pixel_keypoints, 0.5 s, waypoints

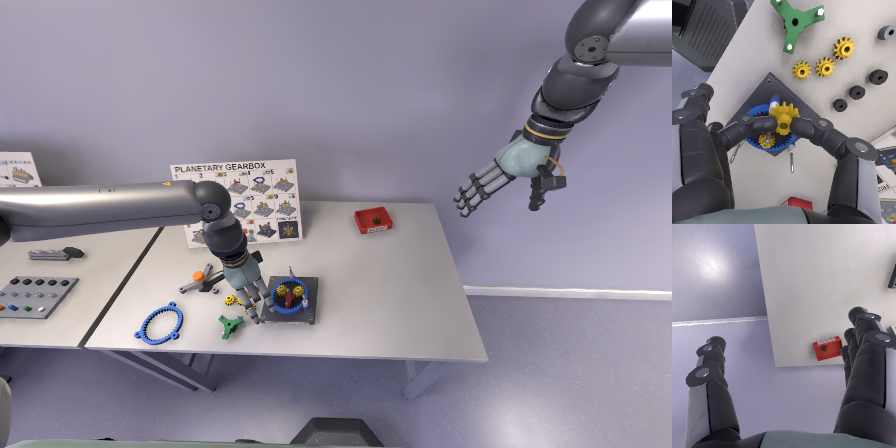R 337 -42 518, 0 69 73, -100 -2 2, 126, tips 0 -75 145, 23 74 147, 0 74 147, -23 74 147. L -226 181 673, 1 70 72, -59 -58 56, 11, tips 0 15 128, 23 -78 145, 0 -14 130, -23 -77 145. Base. Camera 745, 0 -68 -73

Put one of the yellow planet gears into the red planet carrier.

R694391501696469501626467501i500500500m500500500 L438564519444597511449605522t500495498i500500500m500509495r500500500 B500500500
